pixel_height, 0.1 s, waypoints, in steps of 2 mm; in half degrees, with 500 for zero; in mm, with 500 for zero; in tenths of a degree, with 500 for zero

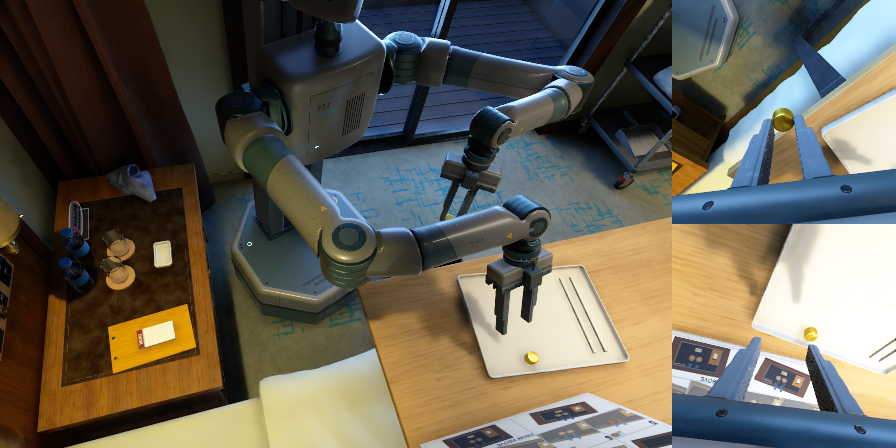R 464 862 346, 21 87 -44, 91 -1 42, 58. L 370 878 624, -8 96 -25, 95 -1 -32, 26. Base. Camera 1769, 7 83 55, 100 -9 0

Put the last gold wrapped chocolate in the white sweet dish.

R535331445500504499500 L449217446501501500498 B500500500
